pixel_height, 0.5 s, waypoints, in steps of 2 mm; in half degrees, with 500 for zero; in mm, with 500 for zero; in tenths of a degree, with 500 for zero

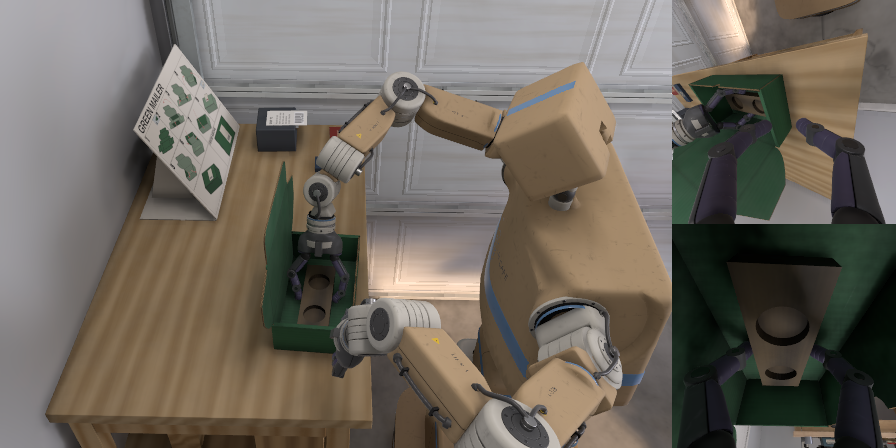R -30 983 861, -3 91 -42, 100 0 -9, 63, tips 0 -43 146, 0 37 146. L 14 874 651, -17 83 52, -21 49 -85, 28, tips 0 22 146, 0 -22 146. Base. Camera 1825, 1 67 74, 100 -1 0

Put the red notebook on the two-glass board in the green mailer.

R324258464500500500542t500482500i500523501 L339343475500500500501t500500500i500499500 B500500500
